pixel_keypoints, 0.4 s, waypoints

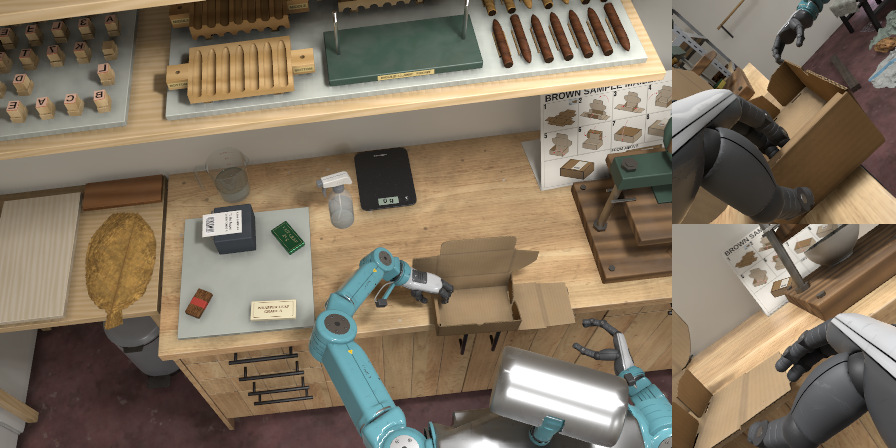R 634 285 1697, -81 -26 52, 51 -75 42, 55, tips 15 12 124, 21 81 125, 4 82 125. L 261 201 1765, 31 52 80, -95 12 30, 36, tips 15 -22 124, 21 -73 125, 4 -73 125. Base. Camera 1676, -8 -53 -84

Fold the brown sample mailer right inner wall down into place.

R793689500738684499750644501t500500500i500500500m500500500 L597569476588603476606598484t500497500i500503500m500503500
